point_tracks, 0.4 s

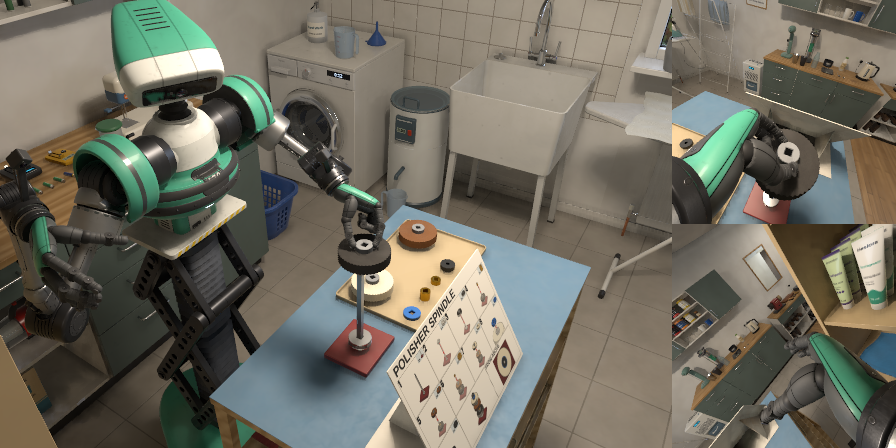R -350 62 884, 95 26 15, -4 61 -79, 96, tips 15 -12 123, 21 106 124, 4 106 125, -13 107 122, -28 104 102. L 63 39 1234, 3 98 -21, -100 3 0, 21, tips 15 -20 124, 15 -67 125, 6 -45 62, -10 -42 56, -22 -42 51. Base. Camera 1076, -2 -81 -58
0: (25.7, 243.1, 0.866)
1: (119.4, 239.3, 0.930)
2: (92.3, 289.7, 0.838)
3: (0.015, -0.012, 0.123)
4: (0.021, 0.106, 0.124)
5: (0.004, 0.106, 0.125)
6: (-0.013, 0.107, 0.122)
7: (-0.028, 0.104, 0.102)
10: (362.5, 187.2, 1.259)
11: (355.1, 241.6, 1.234)
12: (374.2, 241.0, 1.234)
13: (0.015, -0.020, 0.124)
14: (0.015, -0.067, 0.125)
15: (0.006, -0.045, 0.062)
16: (-0.010, -0.042, 0.056)
17: (-0.022, -0.042, 0.051)
base: (0.000, 0.000, 0.000)

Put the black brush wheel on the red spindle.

0: (26.2, 242.5, 0.866)
1: (119.8, 238.8, 0.930)
2: (92.8, 289.0, 0.838)
10: (359.9, 191.4, 1.260)
11: (355.9, 245.6, 1.235)
12: (367.9, 245.3, 1.235)
13: (0.017, -0.038, 0.121)
14: (0.017, -0.050, 0.120)
15: (0.006, -0.044, 0.063)
16: (-0.011, -0.042, 0.056)
17: (-0.021, -0.042, 0.051)
